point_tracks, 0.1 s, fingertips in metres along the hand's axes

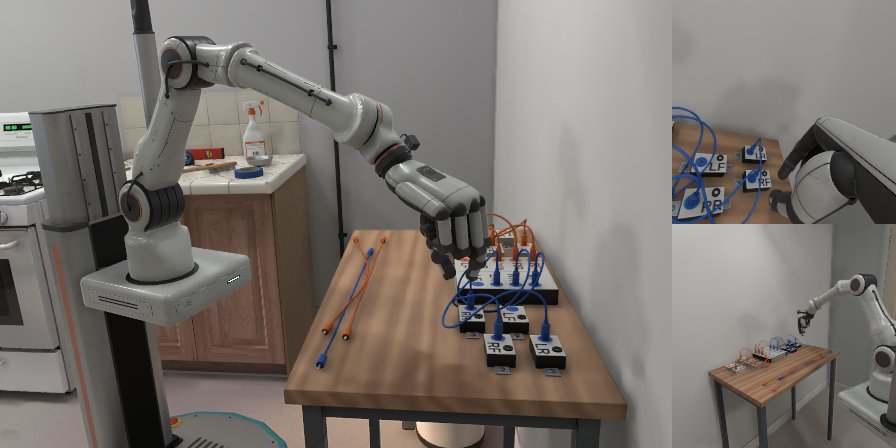R 203 73 930, 19 96 22, 73 1 -68, 7, tips 21 47 176, 22 87 178, 9 62 105, -14 57 94, -31 55 85. Base. Camera 1347, -6 -96 -28
0: (448.1, 196.9, 0.904)
1: (451.6, 267.3, 0.939)
2: (465.8, 268.4, 0.921)
3 thumb: (0.021, 0.047, 0.176)
4 index: (0.022, 0.087, 0.178)
5 middle: (0.009, 0.062, 0.105)
6 ring: (-0.014, 0.057, 0.094)
7 little: (-0.031, 0.055, 0.085)
base: (0.000, 0.000, 0.000)

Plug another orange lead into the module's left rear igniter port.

0: (427.7, 193.7, 0.935)
1: (426.4, 265.0, 0.956)
2: (440.6, 265.6, 0.939)
4 index: (0.021, 0.087, 0.177)
5 middle: (0.008, 0.062, 0.104)
7 little: (-0.030, 0.055, 0.085)
